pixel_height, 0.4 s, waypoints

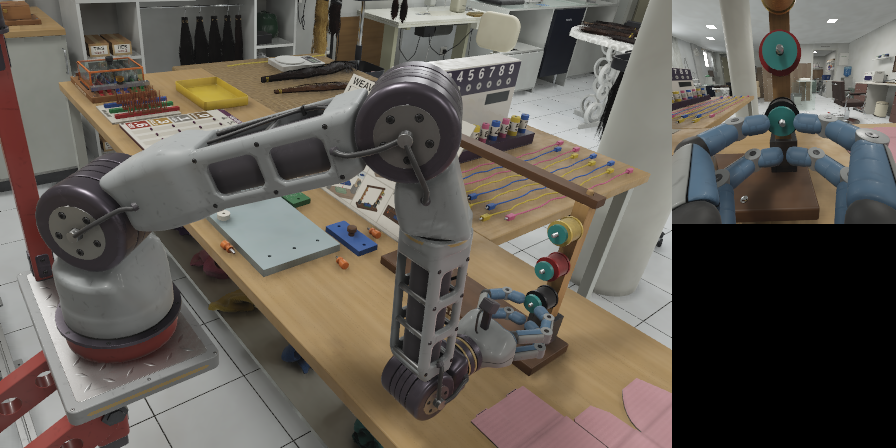R 362 543 686, 81 -9 58, 58 0 -81, 21, tips 18 -20 130, 18 17 131, -18 9 128, -18 -9 128. Base. Camera 648, 4 51 86, 100 -8 0

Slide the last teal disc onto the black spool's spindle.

R534309105500500500485t500503499i500495498m500500500r500500500 B500501500
